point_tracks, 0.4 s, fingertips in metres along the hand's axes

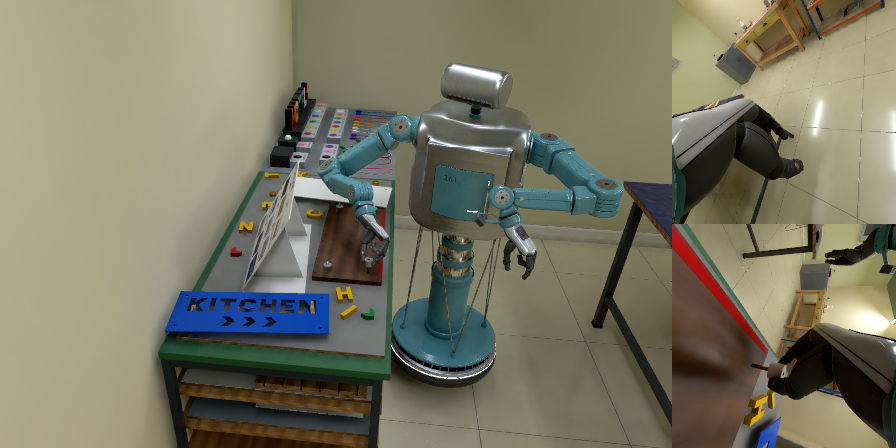R 103 112 1639, -36 91 -18, 87 27 -41, 10, tips 16 29 124, 16 63 125, 6 45 63. L 525 137 1541, -2 86 50, -65 -40 65, 24, tips 16 -19 125, 15 -74 126, 7 -43 74. Base. Camera 1820, 2 -86 -50
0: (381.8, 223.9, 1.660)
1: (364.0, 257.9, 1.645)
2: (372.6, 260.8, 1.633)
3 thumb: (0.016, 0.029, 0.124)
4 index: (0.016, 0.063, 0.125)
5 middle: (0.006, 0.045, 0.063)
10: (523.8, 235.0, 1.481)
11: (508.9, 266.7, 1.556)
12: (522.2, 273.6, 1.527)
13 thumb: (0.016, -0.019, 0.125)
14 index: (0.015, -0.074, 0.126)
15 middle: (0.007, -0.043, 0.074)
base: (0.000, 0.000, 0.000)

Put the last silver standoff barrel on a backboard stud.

0: (381.4, 230.8, 1.673)
1: (365.1, 265.1, 1.656)
2: (370.9, 267.0, 1.648)
3 thumb: (0.017, 0.045, 0.120)
4 index: (0.018, 0.049, 0.120)
10: (523.8, 235.1, 1.481)
11: (508.8, 266.7, 1.556)
12: (522.3, 273.7, 1.527)
15 middle: (0.007, -0.044, 0.073)
base: (0.000, 0.000, 0.001)
